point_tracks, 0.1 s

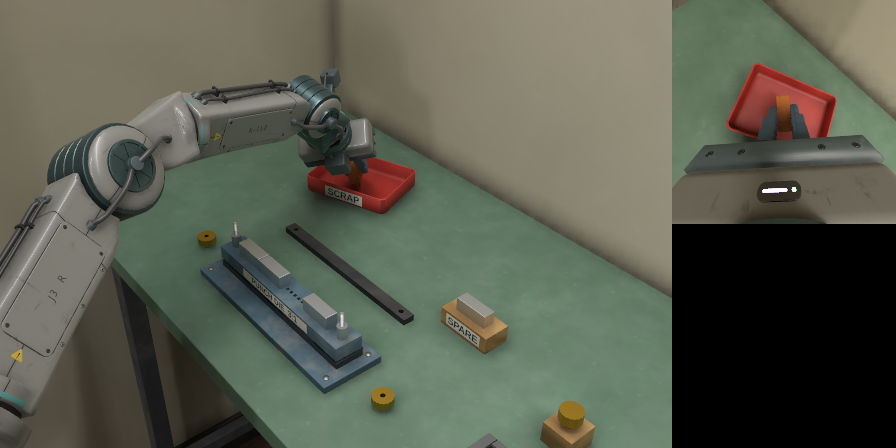R 30 -94 1337, 30 30 90, 95 -13 -27, 17. Camera 730, -2 -82 -57
0: (331.2, 136.0, 1.229)
1: (342.7, 167.1, 1.343)
2: (364.7, 163.8, 1.332)

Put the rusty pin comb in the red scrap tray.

0: (330.9, 139.6, 1.232)
1: (347.3, 169.6, 1.343)
2: (359.5, 167.7, 1.337)
